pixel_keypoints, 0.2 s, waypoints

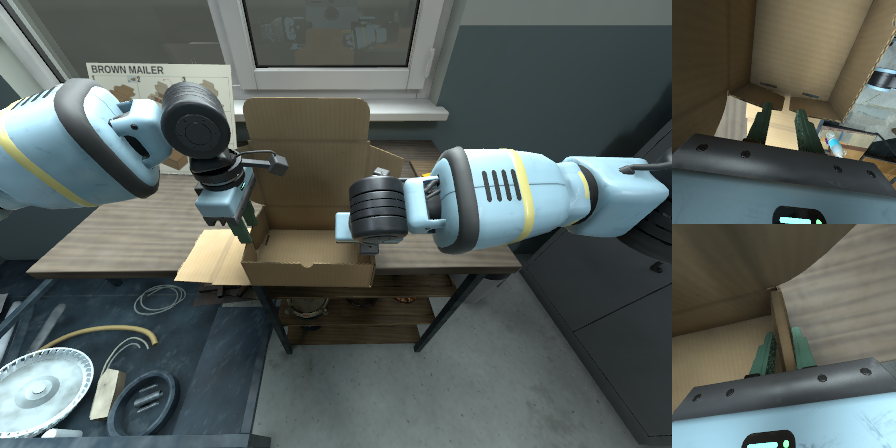R 59 30 485, 3 22 97, 100 0 -3, 24. L -170 10 432, 1 65 76, -2 76 -65, 33. Base. Head 0 45. Camera 1149, 0 -71 -71

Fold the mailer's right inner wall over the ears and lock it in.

R534500512520519508534519509 L392442536410531522418498530 B500499500 E497499
